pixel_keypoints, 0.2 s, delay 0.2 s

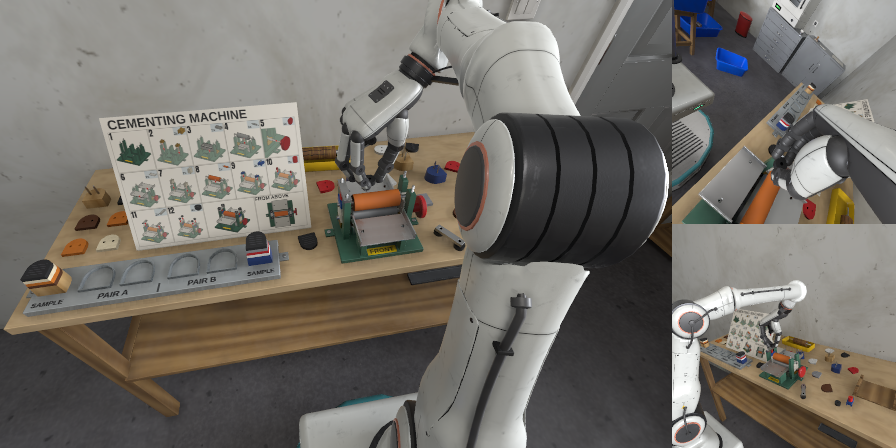R 71 -97 643, 1 69 72, -94 25 -23, 13, tips 22 49 176, 35 82 178, 8 84 178, -15 61 79, -31 59 72. Base. Head -10 46. Camera 588, 0 -70 -72

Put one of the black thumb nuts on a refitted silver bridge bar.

R513360524514435520506440521t503528490i496485495m500486494r500501500l501500500 B500500500 E501500
